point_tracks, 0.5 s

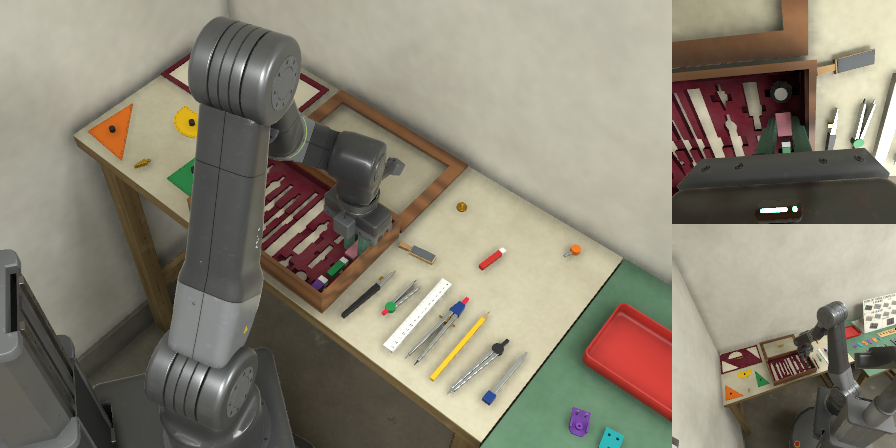R 36 39 1386, 0 61 79, 76 52 -39, 20. Base. Camera 1148, 0 -61 -79
0: (357.0, 202.3, 1.291)
1: (346.5, 239.5, 1.394)
2: (363.9, 251.4, 1.379)
base: (0.000, 0.000, 0.000)

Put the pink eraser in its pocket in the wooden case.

0: (357.0, 202.5, 1.292)
1: (343.3, 237.6, 1.398)
2: (367.3, 253.9, 1.376)
